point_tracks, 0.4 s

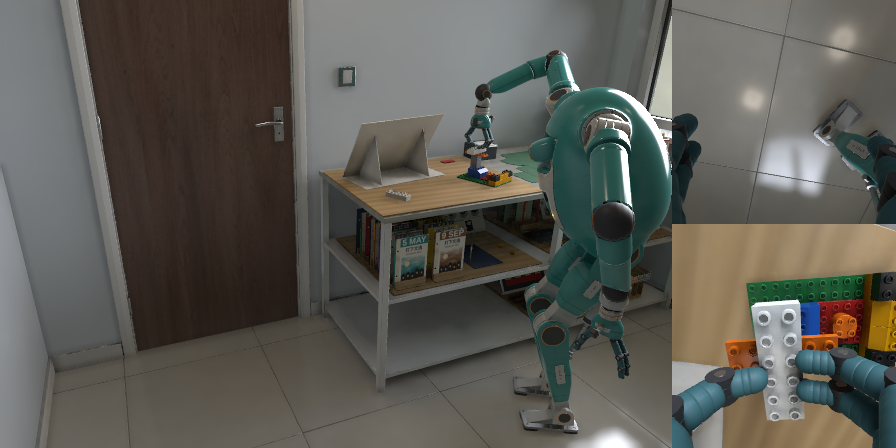R 608 -326 2284, -1 92 39, 66 30 -69, 18, tips 0 -20 130, 12 16 130, -12 16 130. L 778 396 1566, 0 92 39, -53 -33 78, 126, tips 0 75 145, 12 -74 147, -12 -74 147. Base. Camera 1480, 0 -93 -38
0: (479.8, 119.2, 2.237)
1: (472.8, 146.1, 2.297)
2: (480.3, 148.0, 2.271)
3: (0.000, -0.020, 0.130)
4: (0.012, 0.016, 0.130)
5: (-0.012, 0.016, 0.130)
10: (607.1, 322.9, 1.520)
11: (577.1, 345.0, 1.623)
12: (622.7, 371.1, 1.509)
13: (0.000, 0.075, 0.145)
14: (0.012, -0.074, 0.147)
15: (-0.012, -0.074, 0.147)
base: (0.000, 0.000, 0.000)

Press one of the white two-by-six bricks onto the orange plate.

0: (479.5, 122.4, 2.243)
1: (474.0, 149.6, 2.297)
2: (478.6, 150.7, 2.281)
3: (0.000, -0.016, 0.128)
4: (0.012, 0.013, 0.130)
5: (-0.012, 0.012, 0.129)
10: (607.1, 322.9, 1.520)
11: (577.0, 345.0, 1.624)
12: (622.7, 371.1, 1.509)
